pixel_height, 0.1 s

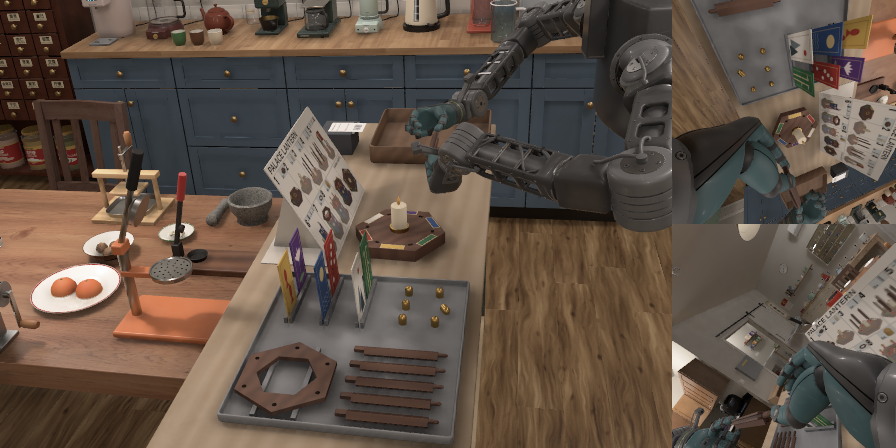R 168 669 1657, -11 0 -99, -99 0 11, 28, tips 15 25 124, 23 68 125, 6 68 125, -10 40 66. L 148 656 1443, -15 0 99, 0 -100 0, 1, tips 16 -35 124, 16 -57 125, 6 -44 65, -10 -42 58. Base. Camera 988, -4 48 88, 100 7 0

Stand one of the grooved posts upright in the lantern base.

R433130317493505497501t500500500i500500500m500500500r500500499 L428160332500500500499t502493498i501506498m500500500r500500500 B500500500
